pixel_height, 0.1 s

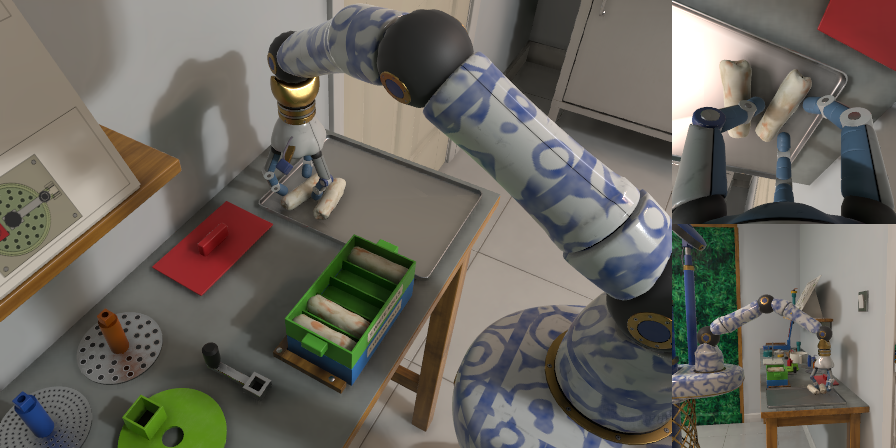R -66 725 801, 0 100 1, -75 0 66, 51, tips 0 -33 147, 29 17 147, -29 17 147. Base. Camera 754, -1 72 70, 100 1 0

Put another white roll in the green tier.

R301185024500500500499t500500500i500500500m500500500 B500500500
